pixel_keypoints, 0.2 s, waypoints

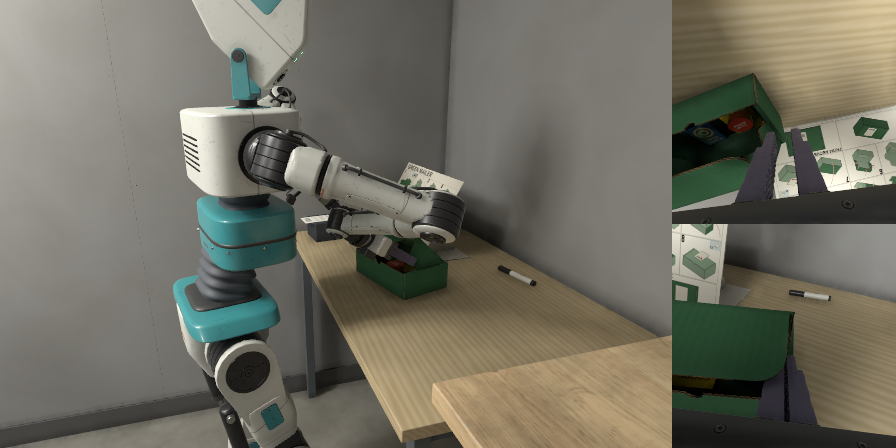R 201 98 1208, 74 39 55, 47 28 -84, 2. L 48 -4 1394, 61 62 48, -32 -37 87, 20. Base. Camera 1342, -2 -96 -29

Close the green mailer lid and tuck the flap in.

R542528501571550498574553503 L495442503513478511515494485 B500500501
